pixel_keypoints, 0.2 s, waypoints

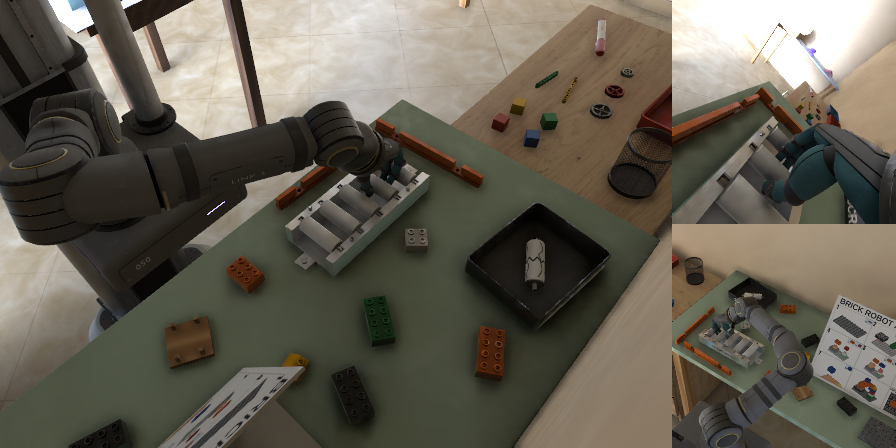R 68 -65 822, 5 60 80, 69 -60 41, 25, tips 13 18 105, 17 56 106, 4 54 104. Base. Camera 658, -5 -60 -80

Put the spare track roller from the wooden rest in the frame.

R543353501531450499552425502t500499500i500501500m500506501 B500500500
